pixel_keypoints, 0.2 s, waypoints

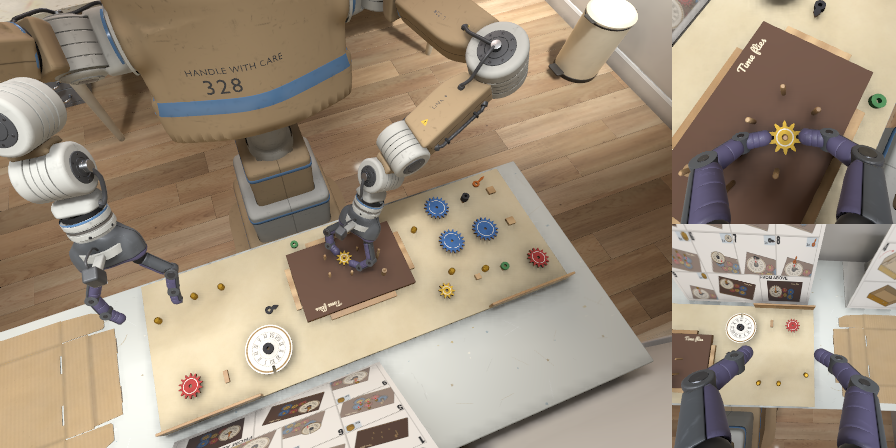R -294 128 592, 19 81 56, -94 31 -14, 72, tips 0 -44 146, 0 44 147. L 16 82 855, -29 75 60, -79 -54 29, 27, tips 0 23 130, 0 -21 131. Base. Camera 1651, -2 -44 -90

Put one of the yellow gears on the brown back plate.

R271532500341606501280637500t500500500i500500500 L524493501501547498513559503t500498499i500504499 B500500500
